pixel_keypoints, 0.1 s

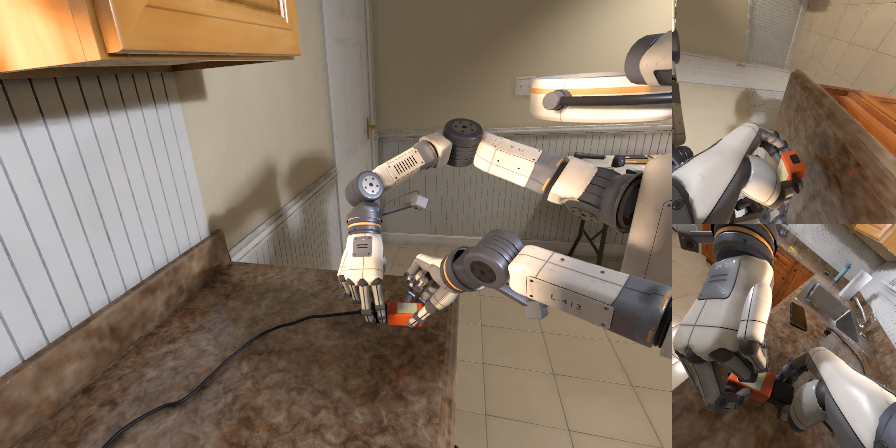R 75 155 678, 16 92 35, -23 38 -90, 23, tips 8 27 123, 25 65 126, 6 66 126, -10 43 56, -22 42 51. L 136 152 669, -55 71 44, -24 37 -90, 31, tips 21 -23 124, 25 -71 126, 4 -68 126, -10 -43 56, -22 -41 51. Camera 478, -8 -92 -37

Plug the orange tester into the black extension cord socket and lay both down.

R530537504540620493538633513t503530489i497484494m499484493r500500500l500500500 L623560500576636510577618490t504468489i498516496m501517493r500500500l501500501
